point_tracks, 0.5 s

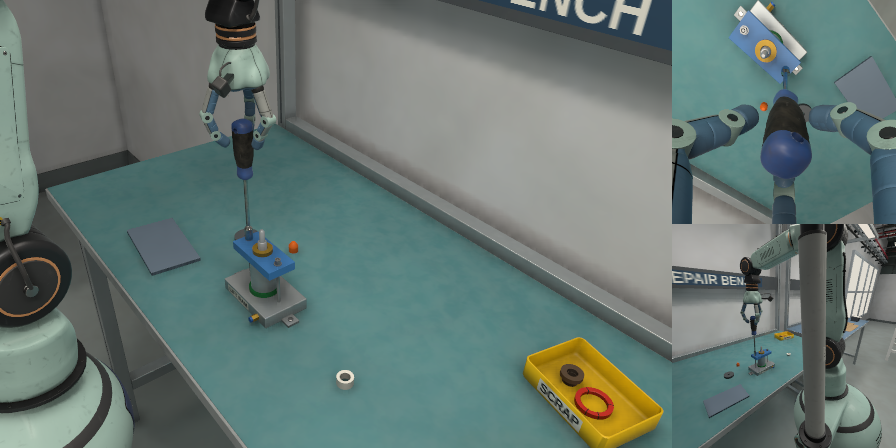R -150 -143 965, -2 83 55, -79 -35 50, 43, tips 0 -30 146, 25 15 146, -26 15 146. Base. Camera 1591, 3 -83 -55
0: (237.2, 61.9, 0.899)
1: (256.4, 140.3, 0.949)
2: (228.4, 129.4, 0.981)
3: (0.000, -0.030, 0.146)
4: (0.025, 0.015, 0.146)
5: (-0.026, 0.015, 0.146)
base: (0.000, 0.000, 0.000)

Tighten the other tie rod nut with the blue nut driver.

0: (237.3, 62.0, 0.899)
1: (262.0, 135.0, 0.966)
2: (222.3, 134.5, 0.964)
3: (0.000, -0.031, 0.146)
4: (0.026, 0.015, 0.146)
